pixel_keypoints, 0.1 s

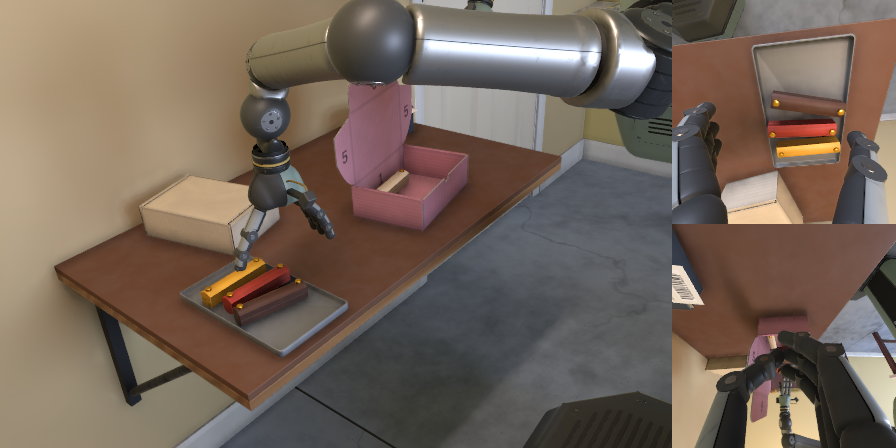R 304 -370 1577, -23 97 -1, 86 20 -48, 0, tips 0 -8 145, 23 2 146, 0 6 148, -23 2 146. L -89 36 1132, 8 87 49, -79 35 -50, 126, tips 0 83 140, 23 -82 142, 0 -81 143, -23 -81 142. Base. Camera 695, -8 -87 -49

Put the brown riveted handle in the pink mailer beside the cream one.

R639191500622264501632265499t500502499i500500500m500496498r500499500 L421447483393569484468521482t500500499i500500500m500499500r500499500 B500500500
